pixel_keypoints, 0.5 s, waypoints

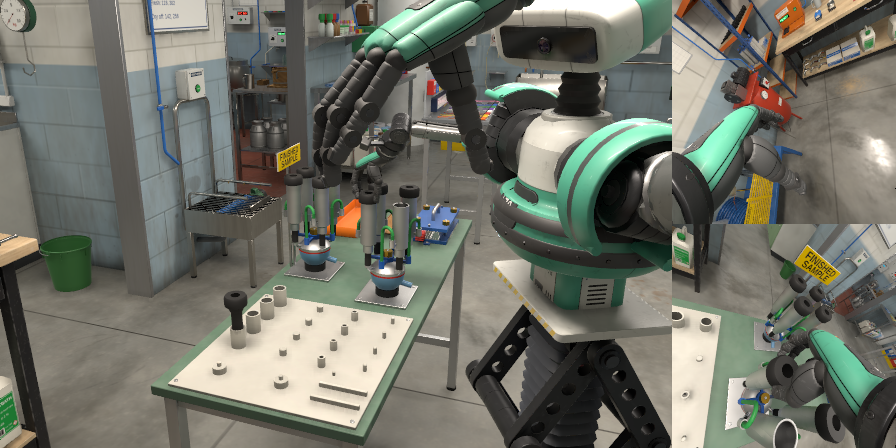R 85 -75 1633, 2 94 33, -64 -25 73, 44, tips 11 17 124, 25 75 125, 4 78 125, -10 43 56, -22 42 51. L 54 -47 464, 1 94 33, 99 -5 10, 96, tips 15 12 123, 21 -106 124, 4 -106 125, -13 -107 122, -28 -104 102. Base. Camera 780, -1 -94 -34

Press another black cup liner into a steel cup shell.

R530393500539463498521454502t500498500i500502500m500502500r500499500l500500500 L573156500 B500500500
